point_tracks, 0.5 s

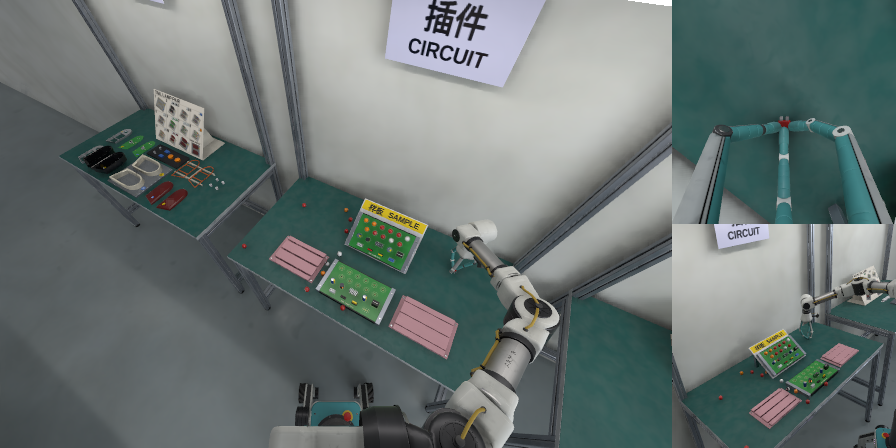R 526 195 1220, 0 58 81, -98 -16 12, 5, tips 0 -12 198, 12 8 199, 0 0 197. Base. Camera 1881, -1 -58 -81
0: (463.1, 253.6, 1.123)
1: (455.7, 267.2, 1.219)
2: (450.1, 266.3, 1.222)
3: (0.000, -0.012, 0.198)
4: (0.012, 0.008, 0.199)
5: (0.000, 0.000, 0.197)
base: (0.000, 0.000, 0.000)

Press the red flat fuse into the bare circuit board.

0: (465.5, 250.6, 1.103)
1: (457.5, 264.6, 1.200)
2: (452.4, 263.8, 1.202)
3: (0.000, -0.010, 0.198)
4: (0.008, 0.005, 0.198)
5: (0.001, -0.001, 0.198)
